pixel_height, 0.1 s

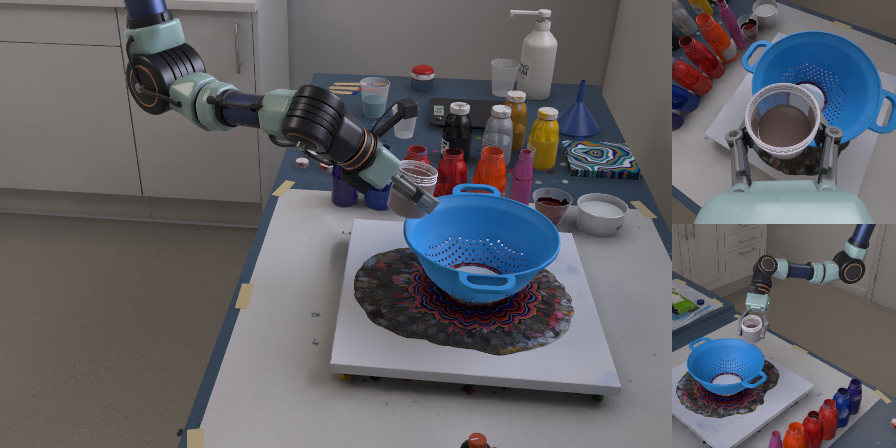R 129 582 1041, 68 67 31, 41 0 -91, 62. Base. Camera 795, 0 52 85, 100 -1 0

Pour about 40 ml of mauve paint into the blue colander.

R438203206492501517490 B500500500
